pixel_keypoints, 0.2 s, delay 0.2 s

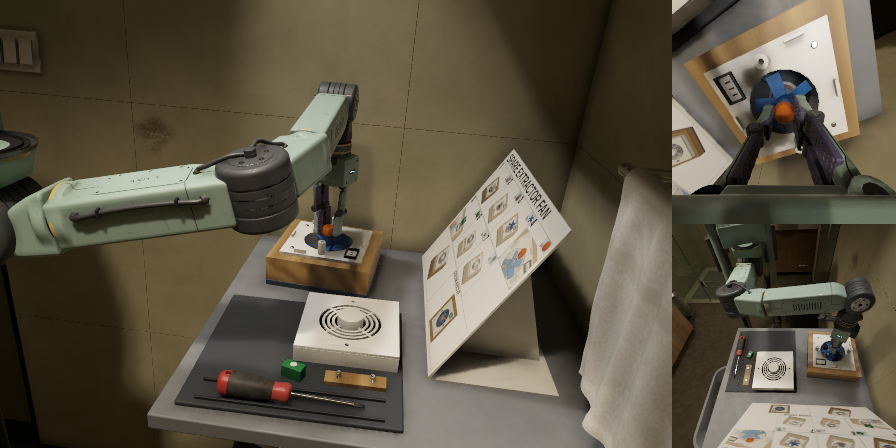R -12 1 1080, -6 92 39, -83 -27 49, 24. Base. Camera 522, 7 -92 -39

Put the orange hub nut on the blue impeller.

R497419502499507505486500500 B500500500
